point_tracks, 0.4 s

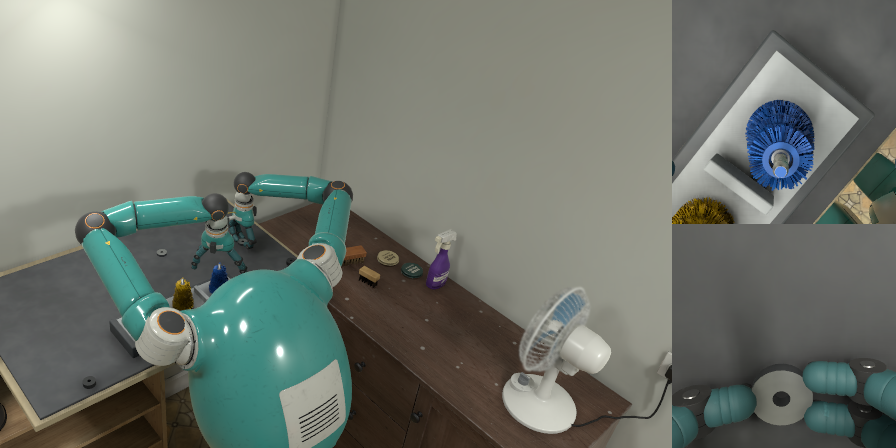R -313 65 2203, -12 82 56, -62 -50 61, 23, tips 0 -23 129, 12 18 130, -12 18 130. L -330 124 1878, -7 72 69, 97 20 -12, 126, tips 0 75 146, 12 -73 147, -12 -73 147. Base. Camera 1323, 11 -82 -56
0: (242.7, 212.6, 2.136)
1: (244.8, 245.7, 2.190)
2: (237.9, 239.0, 2.216)
3: (0.000, -0.023, 0.129)
4: (0.012, 0.018, 0.130)
5: (-0.012, 0.018, 0.130)
10: (216.6, 237.0, 1.795)
11: (243.5, 272.1, 1.869)
12: (194.8, 261.2, 1.886)
13: (0.000, 0.075, 0.146)
14: (0.012, -0.073, 0.147)
15: (-0.012, -0.073, 0.147)
base: (0.000, 0.000, 0.000)

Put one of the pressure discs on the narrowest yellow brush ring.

0: (242.9, 213.0, 2.137)
1: (243.9, 245.1, 2.195)
2: (239.3, 240.7, 2.212)
3: (0.000, -0.019, 0.127)
4: (0.012, 0.014, 0.129)
5: (-0.012, 0.013, 0.129)
10: (215.0, 226.0, 1.781)
11: (237.9, 260.8, 1.857)
12: (197.2, 251.8, 1.872)
13: (0.000, 0.059, 0.145)
14: (0.012, -0.056, 0.146)
15: (-0.012, -0.056, 0.146)
